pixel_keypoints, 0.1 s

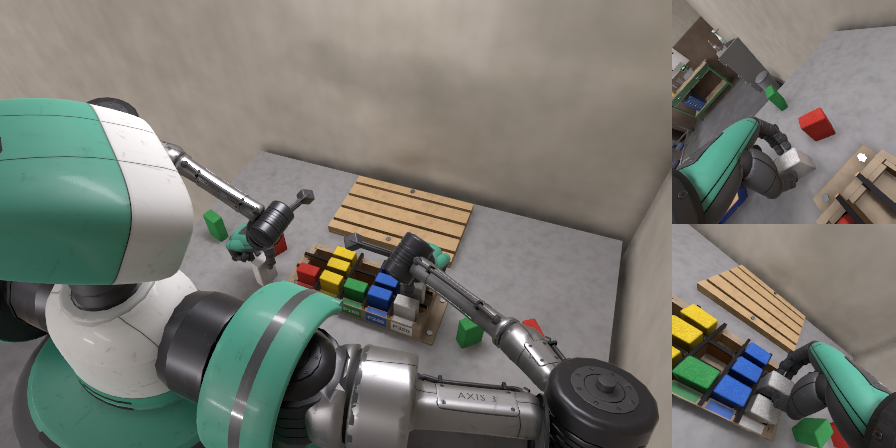R 152 115 949, 5 70 72, 44 -66 61, 21, tips 15 28 124, 24 64 125, 6 64 125, -11 43 56, -22 42 51. L -161 76 1056, 10 68 73, 75 43 -50, 32, tips 15 -24 124, 24 -70 125, 7 -70 125, -10 -40 66, -22 -39 59. Base. Camera 882, -8 -68 -73

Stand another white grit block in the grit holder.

R581533516575601519579587509t501512497i499493498m501495498r500500500l500500500 L412496501434561499416543502t500501500i500500500m500500500r500500500l500500500 B500500500
